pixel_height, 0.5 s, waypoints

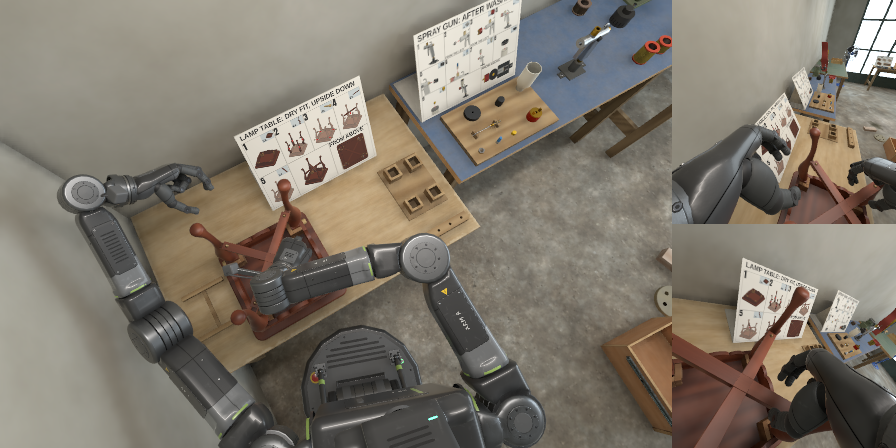R -119 926 205, -4 100 1, 30 0 95, 39, tips 15 20 124, 23 74 125, 7 74 125, -10 41 65, -22 39 59. L -307 769 315, 60 77 -21, -36 3 -93, 46, tips 15 -16 125, 24 -77 125, 6 -77 125, -10 -40 66, -21 -39 60. Base. Camera 1181, 0 95 31, 100 0 0

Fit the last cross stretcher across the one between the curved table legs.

R310243342502478519501t500500500i500500500m500500500r500499502l500500500 L199196413500500500499r500500500l499499499 B500500500
